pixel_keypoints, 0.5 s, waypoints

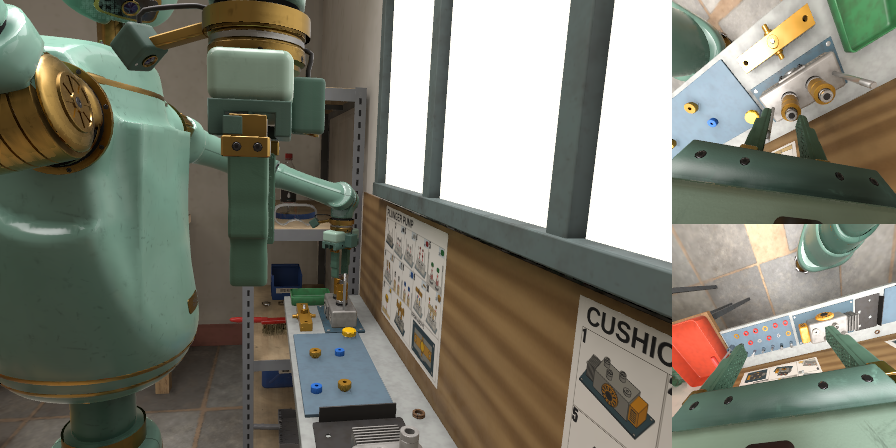R -56 14 316, -3 99 16, -10 -16 98, 110. L 11 135 1259, -3 99 16, 59 -11 80, 35. Base. Camera 480, 3 -99 -16

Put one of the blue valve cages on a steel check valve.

R420265499411563499425505499 L489512422494577424481582421 B500500499
